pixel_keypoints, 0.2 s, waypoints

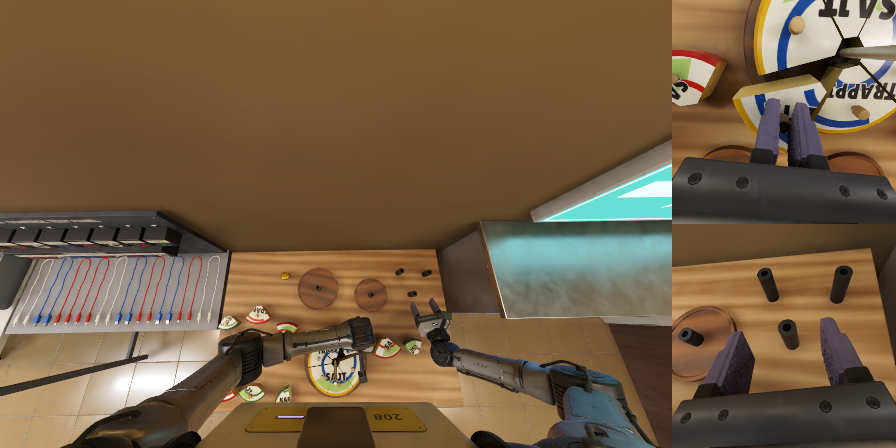R 331 309 855, -16 -65 74, 98 -16 7, 64. L 68 431 792, -3 63 77, -99 -11 5, 12. Base. Head 0 69. Camera 1879, 0 -36 -93

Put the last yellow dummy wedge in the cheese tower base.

R597661526574617525590612523 L519671510513682508518683509 B500500500 E499500
